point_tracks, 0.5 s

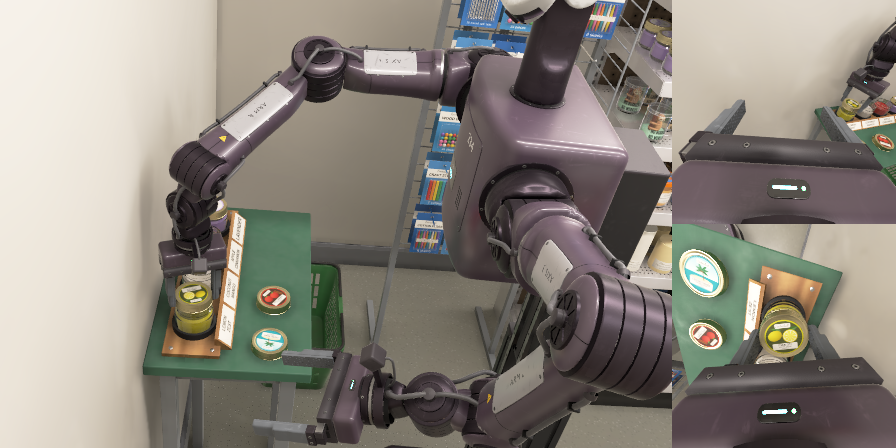R -262 130 1304, -11 79 60, -92 14 -35, 68. L -77 222 944, -96 -1 29, 25 -58 78, 110. Base. Camera 1003, 11 -79 -60
0: (191.6, 243.5, 1.232)
1: (216.0, 289.7, 1.320)
2: (168.4, 298.2, 1.289)
10: (364.3, 397.9, 0.908)
11: (291.3, 354.9, 0.994)
12: (261.0, 429.8, 0.893)
base: (0.000, 0.000, 0.000)

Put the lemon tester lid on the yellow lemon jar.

0: (191.7, 249.7, 1.240)
1: (213.5, 296.5, 1.325)
2: (171.1, 302.5, 1.300)
10: (364.6, 397.7, 0.908)
11: (291.5, 354.8, 0.994)
12: (261.2, 429.6, 0.893)
